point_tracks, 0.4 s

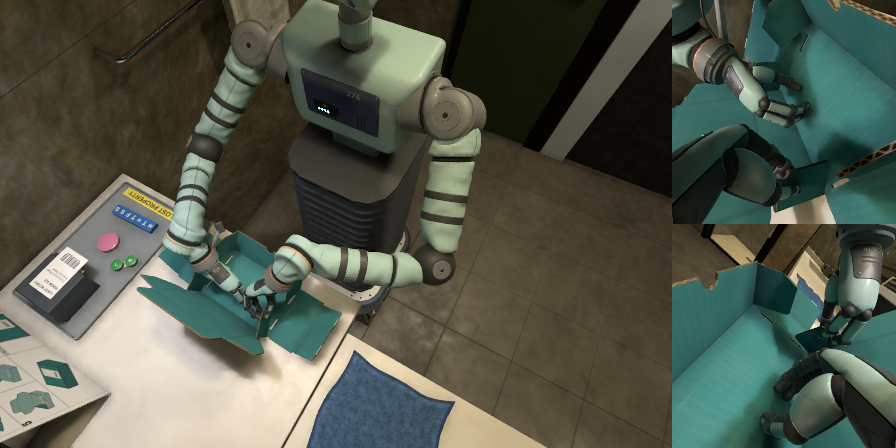R -248 165 973, 3 49 87, 71 60 -37, 24, tips 14 21 103, 18 57 105, 3 58 105. L -167 206 891, 1 87 49, 98 8 -16, 0, tips 11 -33 104, 17 -43 105, 4 -45 104. Base. Camera 1757, -2 -49 -87
0: (222.2, 270.7, 0.868)
1: (230.4, 283.4, 0.981)
2: (241.2, 295.0, 0.965)
3: (0.014, 0.021, 0.103)
4: (0.018, 0.057, 0.105)
5: (0.003, 0.058, 0.105)
10: (256.0, 270.5, 0.833)
11: (266.1, 313.5, 0.890)
12: (257.8, 312.5, 0.893)
13: (0.011, -0.033, 0.104)
14: (0.017, -0.043, 0.105)
15: (0.004, -0.045, 0.104)
base: (0.000, 0.000, 0.000)

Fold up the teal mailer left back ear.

0: (223.0, 272.2, 0.878)
1: (230.4, 283.9, 0.991)
2: (242.0, 296.6, 0.974)
3: (0.013, 0.020, 0.104)
4: (0.018, 0.059, 0.105)
5: (0.003, 0.060, 0.105)
10: (256.8, 267.8, 0.844)
11: (267.0, 310.7, 0.900)
12: (258.5, 310.4, 0.902)
13: (0.016, -0.046, 0.099)
14: (0.017, -0.036, 0.102)
15: (0.003, -0.042, 0.103)
